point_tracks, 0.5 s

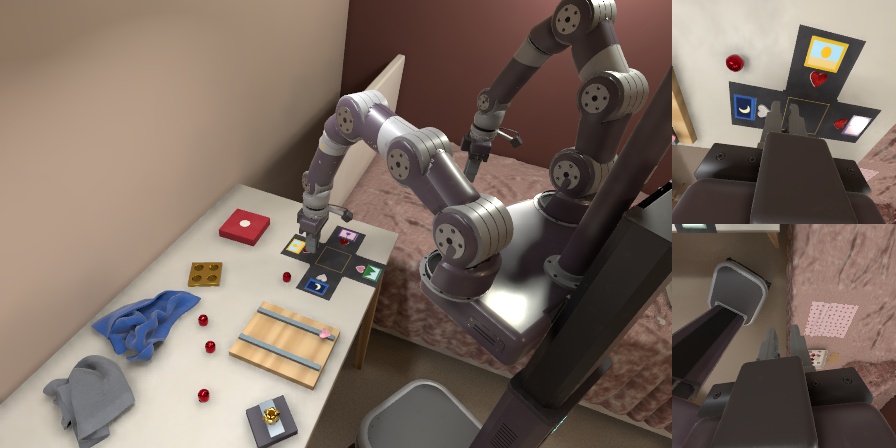R 380 -140 1230, -9 77 63, 19 -61 77, 20. L -67 62 1233, -9 76 64, 37 -57 74, 12. Base. Camera 1676, 9 -77 -63
0: (480.7, 136.2, 1.154)
1: (468.4, 177.6, 1.214)
2: (467.8, 170.4, 1.245)
10: (314.2, 212.1, 1.157)
11: (313.8, 241.5, 1.245)
12: (309.2, 248.2, 1.222)
base: (0.000, 0.000, 0.000)

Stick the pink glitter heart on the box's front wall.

0: (480.3, 136.2, 1.154)
1: (468.0, 177.6, 1.215)
2: (467.4, 170.3, 1.245)
10: (322.8, 249.7, 1.040)
11: (323.7, 275.2, 1.140)
12: (314.9, 291.8, 1.093)
